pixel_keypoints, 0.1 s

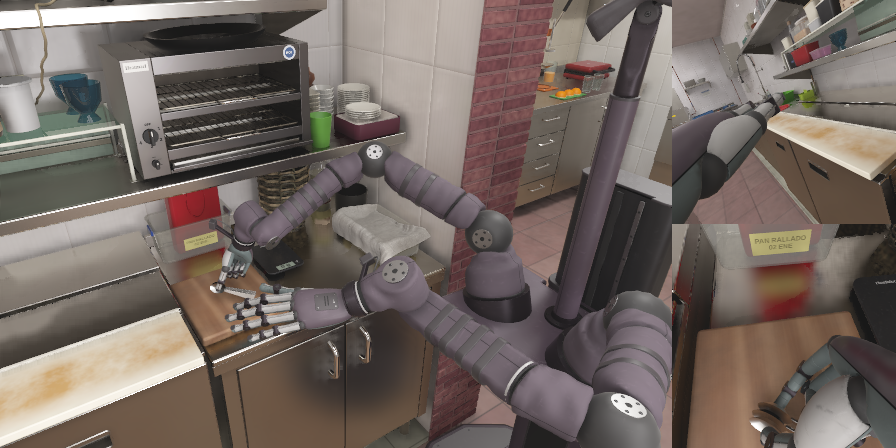R -336 179 1405, -39 92 0, -8 -3 100, 8, tips 16 25 140, 15 59 141, 7 38 65, -9 37 58, -23 36 52. L -88 205 935, -47 64 60, 87 26 41, 31, tips 61 -118 83, 27 -159 110, 4 -171 116, -18 -161 111, -41 -136 96. Camera 896, -1 -88 -48

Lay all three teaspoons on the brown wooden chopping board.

R400541504382598504384597498t501513497i501487495m500500500r500500500l500499500 L482606500465660499443653501t500500500i500500500m500500500r500500500l500500500
